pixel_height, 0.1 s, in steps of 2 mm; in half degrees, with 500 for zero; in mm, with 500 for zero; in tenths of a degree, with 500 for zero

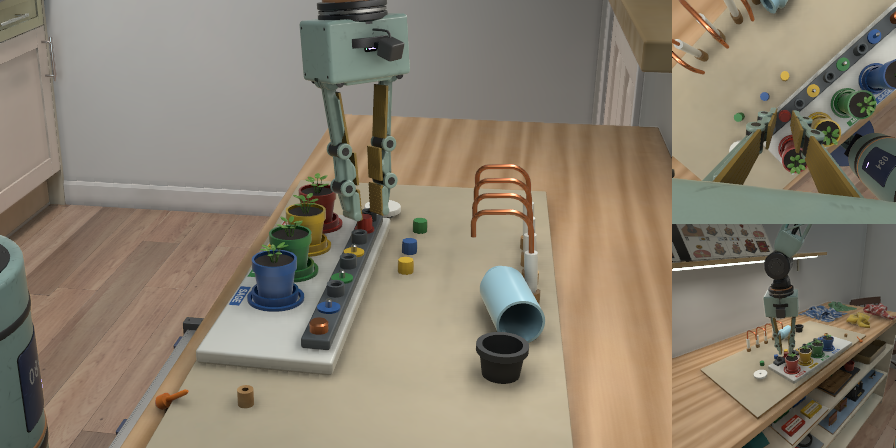R 36 466 1254, 7 99 -12, -87 0 -49, 29. Base. Camera 1412, 0 37 93, 100 1 0

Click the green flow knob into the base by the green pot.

R376182482500492500504 B500500500
